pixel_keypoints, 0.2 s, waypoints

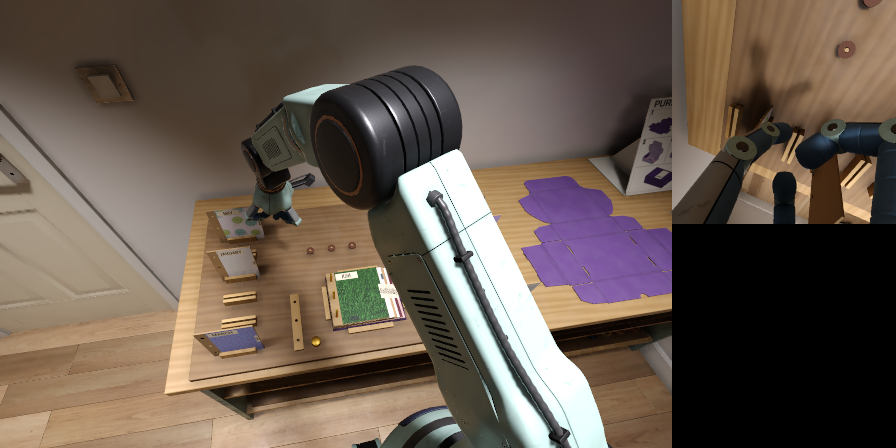R -153 -20 800, -11 45 89, -7 89 -45, 10, tips 0 0 147, 17 9 108, -16 10 109. Base. Head -9 52. Camera 765, 0 -62 -78

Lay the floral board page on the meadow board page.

R417446480422466488421482493t500500500i500500500m500499500 B500500500
